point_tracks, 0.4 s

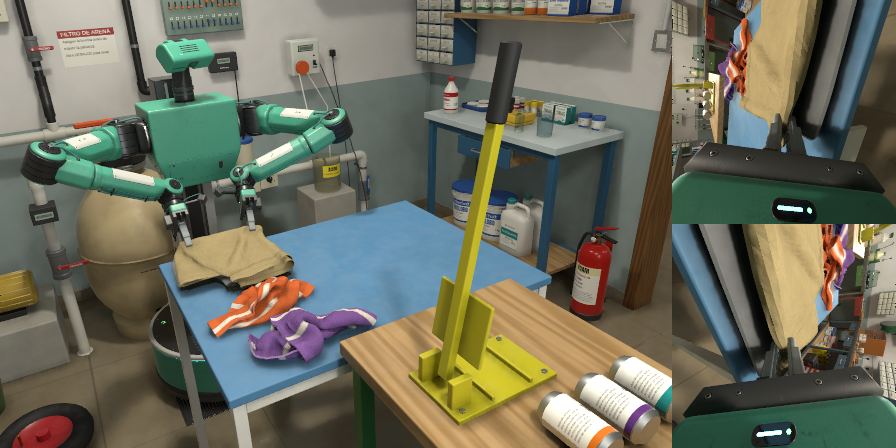R -451 63 1641, 42 80 -44, 22 -56 -80, 10. L -270 16 1723, 23 82 -52, -22 57 79, 7. Base. Camera 1586, -5 -91 -41
0: (176.1, 212.8, 1.693)
1: (187.4, 246.3, 1.653)
2: (187.5, 241.1, 1.629)
10: (245.4, 198.1, 1.785)
11: (250.5, 230.3, 1.734)
12: (251.3, 225.6, 1.712)
base: (0.000, 0.000, 0.000)

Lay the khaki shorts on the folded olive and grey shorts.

0: (173.8, 210.7, 1.694)
1: (184.8, 245.0, 1.659)
2: (185.0, 241.0, 1.637)
10: (243.1, 196.3, 1.786)
11: (247.6, 229.4, 1.741)
12: (248.6, 225.4, 1.720)
